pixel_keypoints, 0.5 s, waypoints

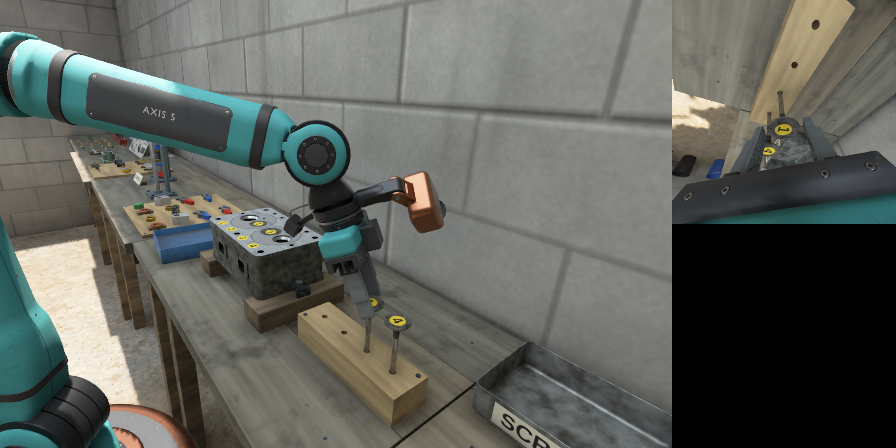R 49 110 538, 33 91 24, 25 -33 91, 52. Camera 1233, 3 -94 -35

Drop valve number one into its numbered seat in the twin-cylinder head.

R506502503530622535534603474
